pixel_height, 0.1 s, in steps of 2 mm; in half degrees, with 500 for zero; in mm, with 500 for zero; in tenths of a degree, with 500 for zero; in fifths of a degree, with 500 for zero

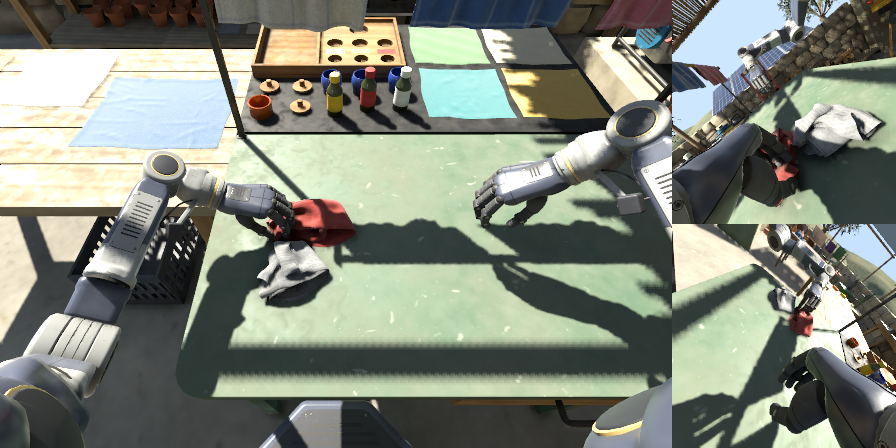R 306 508 361, 0 100 0, -100 0 9, 30, tips 15 24 124, 21 69 126, 4 70 125, -13 70 121, -27 71 110. L -121 578 384, 38 92 -2, -92 38 3, 22, tips 15 -27 124, 21 -63 126, 4 -65 125, -12 -66 121, -28 -67 110. Base. Head 0 55. Camera 1401, 0 82 57, 100 0 0

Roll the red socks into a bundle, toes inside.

R498221447500500500501t500500500m500500500r500499500l500500500 L277231412500500500492t500496500i500505500m500505500r500505500l500506500 B500500500
